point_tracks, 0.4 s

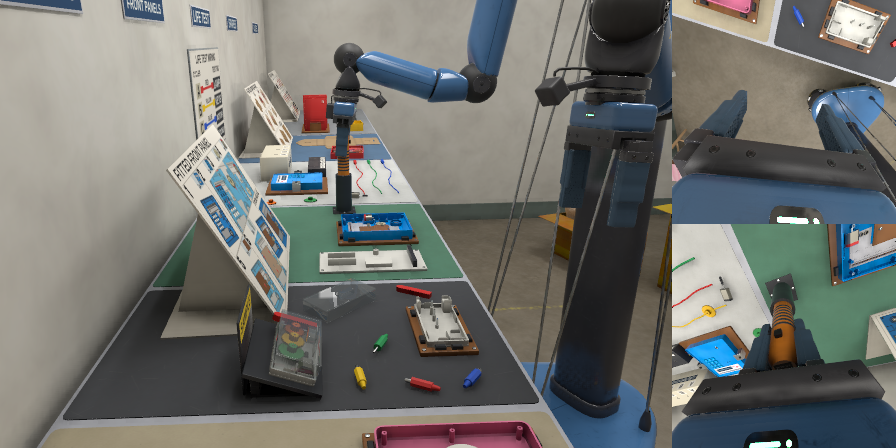R 16 -189 1364, -7 94 33, -11 32 -94, 29. L 314 -21 646, -5 97 23, -12 -24 96, 94. Base. Camera 1227, -2 -95 -32
0: (344.8, 101.4, 1.324)
1: (342.0, 147.3, 1.387)
2: (340.1, 151.0, 1.340)
10: (611.4, 104.2, 0.618)
11: (568.5, 196.6, 0.701)
12: (624.1, 216.3, 0.591)
base: (0.000, 0.000, 0.000)

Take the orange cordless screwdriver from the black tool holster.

0: (351.1, 83.0, 1.308)
1: (344.6, 130.8, 1.358)
2: (343.8, 132.1, 1.338)
10: (611.6, 104.3, 0.617)
11: (568.7, 196.6, 0.701)
12: (624.3, 216.3, 0.591)
